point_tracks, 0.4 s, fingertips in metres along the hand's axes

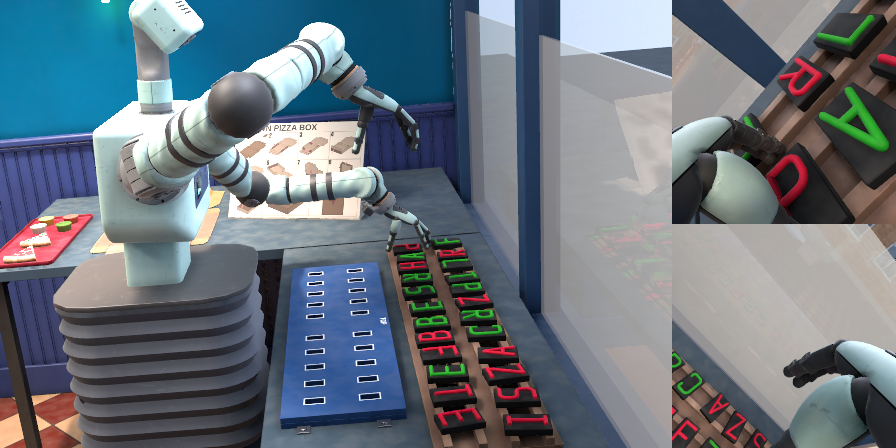R 85 -136 1457, 8 95 30, 100 -8 0, 81, tips 13 -10 103, 18 89 104, 3 90 105. L 184 58 2138, 8 95 30, -100 8 3, 81, tips 13 9 104, 18 -88 105, 3 -89 105. Base. Camera 743, -8 -95 -30
0: (378.8, 76.8, 1.421)
1: (354.7, 147.8, 1.457)
2: (411.9, 143.0, 1.457)
3 thumb: (0.013, -0.010, 0.103)
4 index: (0.018, 0.089, 0.104)
5 middle: (0.003, 0.090, 0.105)
10: (404.0, 200.9, 2.102)
11: (387.2, 247.1, 2.140)
12: (426.2, 244.2, 2.136)
13 thumb: (0.013, 0.009, 0.104)
14 index: (0.018, -0.088, 0.105)
15 middle: (0.003, -0.089, 0.105)
base: (0.000, 0.000, 0.000)

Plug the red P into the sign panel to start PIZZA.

0: (378.8, 76.7, 1.421)
1: (354.6, 147.7, 1.457)
2: (411.8, 143.0, 1.457)
10: (403.7, 201.7, 2.102)
11: (390.2, 247.6, 2.140)
12: (422.6, 245.2, 2.137)
13 thumb: (0.013, -0.003, 0.105)
14 index: (0.018, -0.076, 0.106)
15 middle: (0.003, -0.076, 0.105)
